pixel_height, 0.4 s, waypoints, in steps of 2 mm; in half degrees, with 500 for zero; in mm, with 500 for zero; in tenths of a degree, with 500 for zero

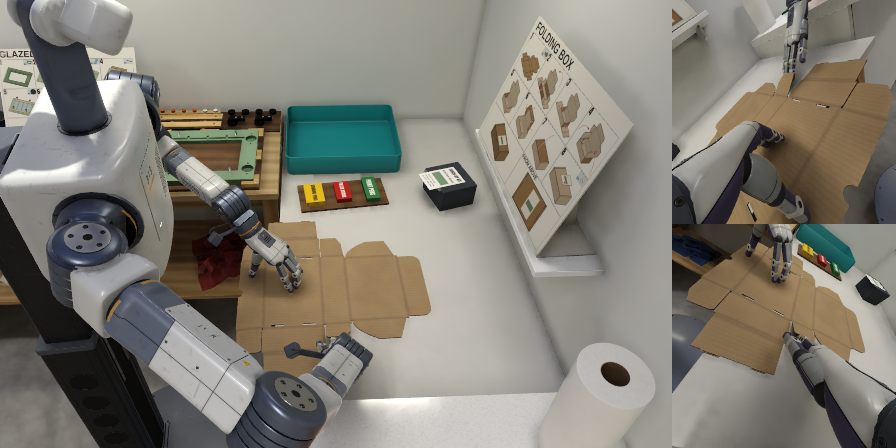R 1 1041 617, -12 98 -14, 12 16 98, 30, tips 56 104 75, 26 143 97, 4 153 102, -17 145 98, -40 122 87. L -151 1040 899, 1 99 -10, -91 6 42, 96, tips 16 13 123, 21 -102 125, 4 -107 125, -13 -107 122, -28 -104 102. Base. Camera 1854, 1 68 73, 100 -1 0

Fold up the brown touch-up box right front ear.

R332377408504500500501t500500500i500500499m500500500r500500500l500501498 L271279409512500526500t499499500i500496499m500500501 B500500500
